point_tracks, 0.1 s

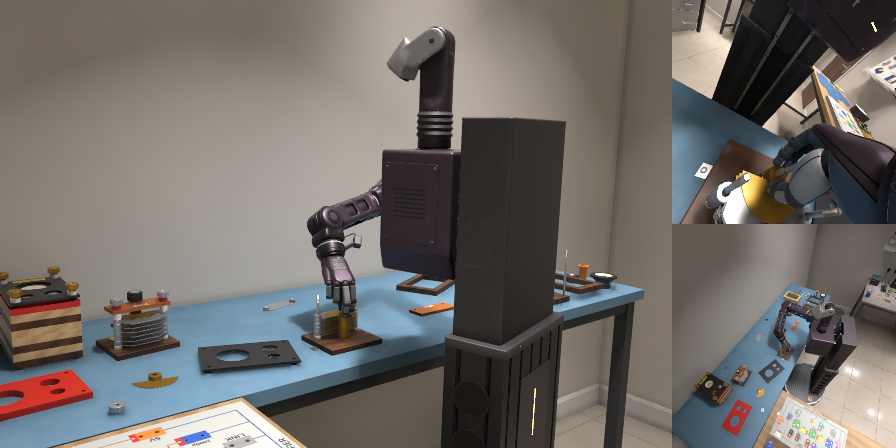R 18 186 1324, 0 99 16, 32 15 -93, 18, tips 13 22 104, 20 52 106, 5 53 105, -8 34 50, -17 32 47. Base. Camera 455, 1 -99 -15
0: (343.3, 254.6, 1.305)
1: (340.5, 306.4, 1.341)
2: (346.3, 311.3, 1.306)
3: (0.013, 0.022, 0.104)
4: (0.020, 0.052, 0.106)
5: (0.005, 0.053, 0.105)
6: (-0.008, 0.034, 0.050)
7: (-0.017, 0.032, 0.047)
base: (0.000, 0.000, 0.000)

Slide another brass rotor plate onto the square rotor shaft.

0: (343.2, 255.1, 1.305)
1: (340.3, 306.8, 1.342)
2: (346.3, 311.8, 1.306)
3: (0.013, 0.020, 0.104)
4: (0.020, 0.054, 0.106)
5: (0.005, 0.055, 0.105)
7: (-0.017, 0.032, 0.048)
